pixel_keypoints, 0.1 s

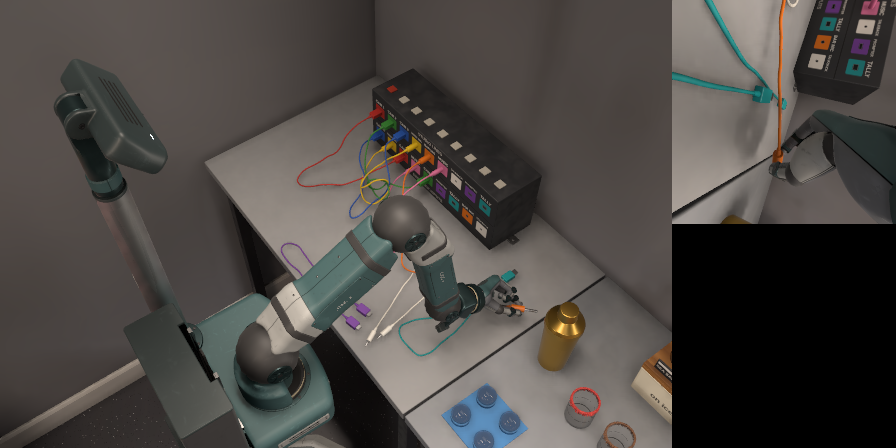R 416 191 1665, 83 49 28, 24 -75 61, 2, tips 15 35 124, 16 59 126, 7 44 64. Base. Camera 1497, -6 -62 -78

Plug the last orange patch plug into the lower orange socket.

R624561483666600486666592484t501511497i502489497m500500500 B500500500
